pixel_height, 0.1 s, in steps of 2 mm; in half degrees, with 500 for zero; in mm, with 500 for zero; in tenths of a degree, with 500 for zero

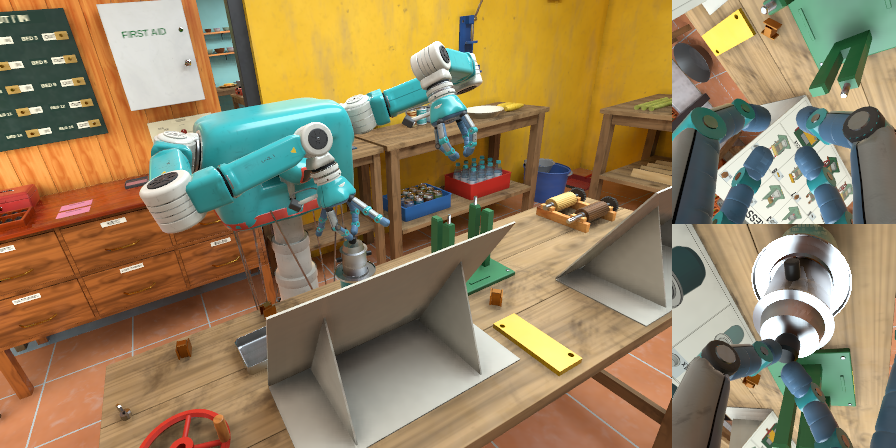R -6 381 743, 29 95 -15, 56 -4 83, 5, tips 0 -11 123, 95 0 110, 0 7 120, -95 0 110. L 254 256 840, 22 88 -42, -62 46 64, 27, tips 0 20 123, 21 0 123, 0 -20 123, -20 0 123. Base. Camera 1358, -5 43 90, 99 11 0

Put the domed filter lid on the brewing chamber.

R351235486500500501495t500507496i497500503m500499499r503500502 L460152551500500500499t500500500i500500500m500500500r500500500 B500500500
